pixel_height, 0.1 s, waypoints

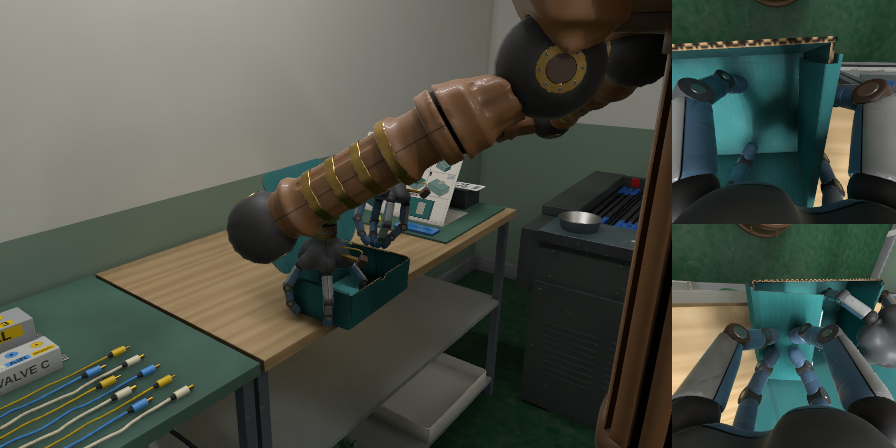R 98 513 1338, -21 93 -29, -96 -26 -13, 25, tips 0 -22 179, 23 0 179, 1 22 178, -22 0 179. L -34 620 1183, -1 100 -1, 10 -1 -99, 127, tips 0 69 179, 79 0 179, 1 -78 179, -68 0 179. Base. Camera 642, 0 33 94, 100 1 0

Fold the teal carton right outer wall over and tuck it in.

R377240125502500499516t500496500i512499501m499512501r495500500 L325311008496502504501t500500500i497502502m504501501r500500500 B500500500
